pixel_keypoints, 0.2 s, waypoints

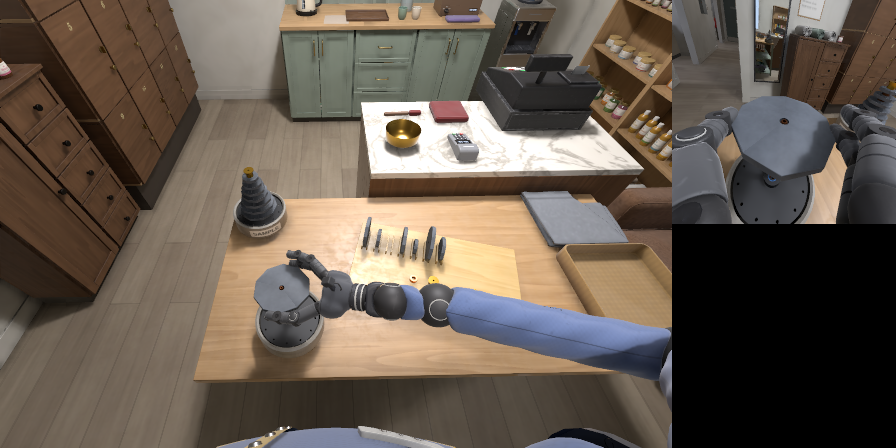R -126 157 756, -93 -3 36, 24 -80 54, 130, tips 0 -73 180, 15 85 178, -15 75 180. Base. Head 0 50. Camera 1728, 0 -64 -77

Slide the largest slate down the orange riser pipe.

R494604507440634513458560502t500516502i500500500m500476503 B500500500
